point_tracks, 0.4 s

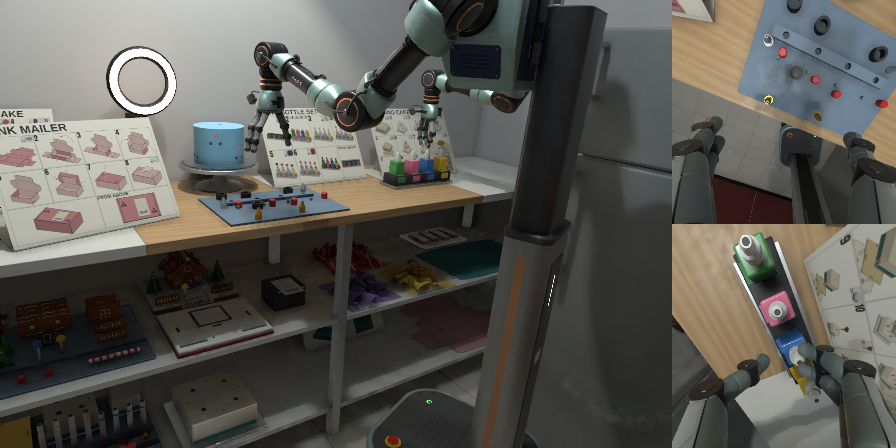R 348 -316 1920, -5 93 36, -21 -36 91, 30, tips 0 -24 145, 12 23 147, -12 23 146. L -184 -225 1394, -6 95 32, 60 -22 77, 126, tips 0 75 145, 12 -74 147, -12 -74 147. Base. Camera 466, 6 -95 -32
0: (428.9, 109.6, 1.877)
1: (427.6, 142.5, 1.897)
2: (422.7, 139.8, 1.942)
3: (0.000, -0.024, 0.145)
4: (0.012, 0.023, 0.147)
5: (-0.012, 0.023, 0.146)
10: (269.9, 99.0, 1.356)
11: (286.8, 140.4, 1.451)
12: (250.3, 145.6, 1.338)
13: (0.000, 0.075, 0.145)
14: (0.012, -0.074, 0.147)
15: (-0.012, -0.074, 0.147)
base: (0.000, 0.000, 0.000)

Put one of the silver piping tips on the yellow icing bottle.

0: (427.3, 107.5, 1.860)
1: (429.1, 140.5, 1.884)
2: (418.1, 138.5, 1.915)
10: (269.9, 99.0, 1.356)
11: (286.7, 140.4, 1.450)
12: (250.2, 145.6, 1.338)
